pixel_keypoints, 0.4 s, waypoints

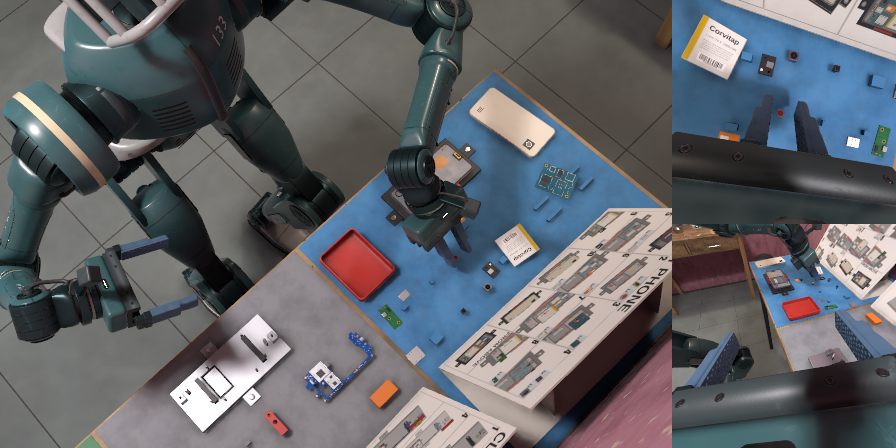R -245 73 1278, 87 -28 41, 47 72 -51, 110. L 207 49 1435, 44 66 61, -70 68 -23, 26. Base. Camera 1400, -5 -37 -93

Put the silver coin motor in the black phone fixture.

R262606500 L594472503611556503628529503 B500500500
